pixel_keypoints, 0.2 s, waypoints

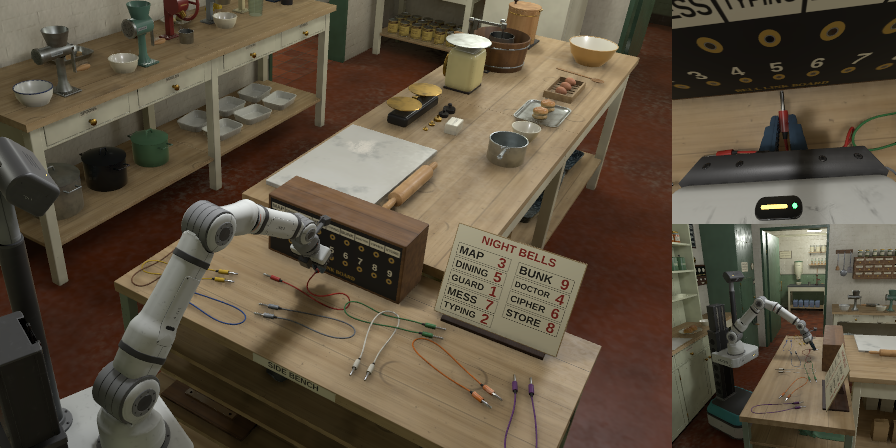R -50 129 2061, 21 52 83, 84 34 -42, 13. Base. Camera 1297, 6 -84 -54

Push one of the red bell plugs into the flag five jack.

R474531504481558502487562505
